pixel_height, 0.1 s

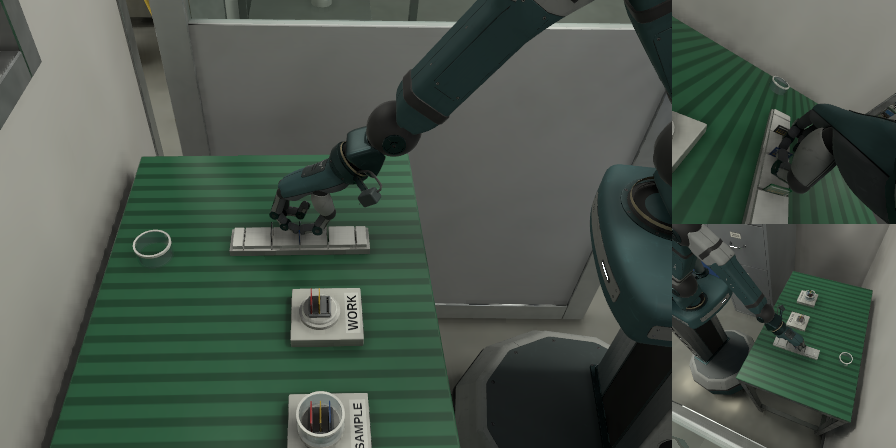R -54 686 661, -12 98 -13, -97 -8 24, 0, tips 18 38 106, 20 51 108, 6 43 70. Base. Camera 713, 1 71 70, 100 -1 0

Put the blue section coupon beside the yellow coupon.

R297232027t501503498i500496498m500500498
